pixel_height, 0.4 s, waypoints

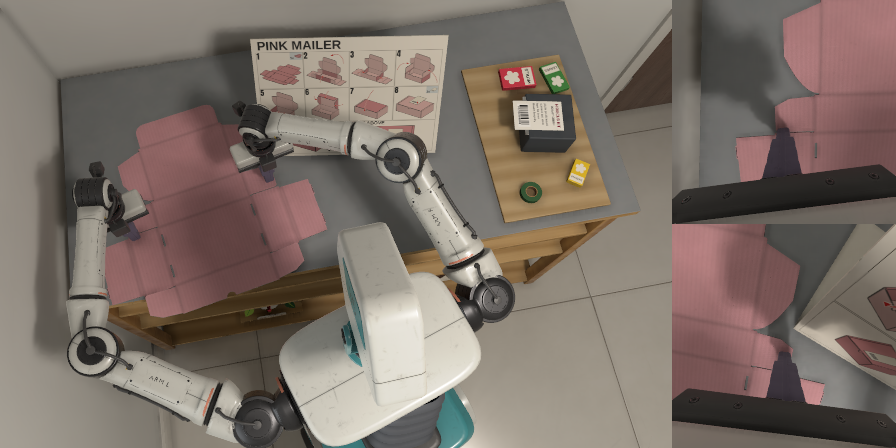R -159 1358 585, -1 100 -1, 91 1 40, 0. L -464 1358 437, -1 100 1, 89 1 46, 0. Base. Camera 1373, 0 95 32, 100 0 0

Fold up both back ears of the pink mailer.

R269173012500496499501 L137237012499502499501 B500500500
